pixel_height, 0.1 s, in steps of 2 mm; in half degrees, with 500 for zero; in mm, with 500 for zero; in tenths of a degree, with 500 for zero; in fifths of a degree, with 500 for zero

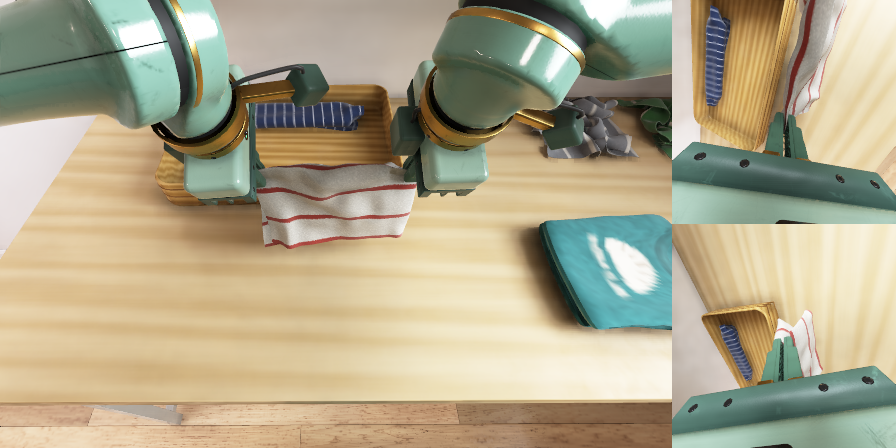R 93 279 279, -5 91 40, 5 41 -91, 3. L -95 280 272, 5 91 41, 6 41 -91, 4. Base. Head 0 54. Camera 1237, 0 81 58, 100 0 0

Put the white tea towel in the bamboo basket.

R413168479500500500497 L254173479500500500501 B514500501
